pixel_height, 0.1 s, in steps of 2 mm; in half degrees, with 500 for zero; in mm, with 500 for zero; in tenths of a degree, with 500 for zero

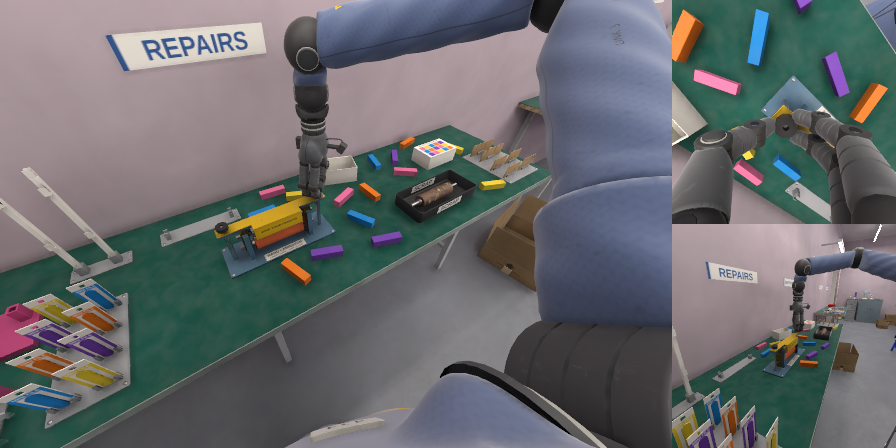R -57 454 602, -1 100 0, -32 0 -95, 19, tips 0 -21 176, 15 20 177, -15 20 177. Base. Camera 1369, 0 71 71, 100 0 0

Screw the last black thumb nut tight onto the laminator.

R316187457500550500485t500520492i500487495m500485495 B500500500
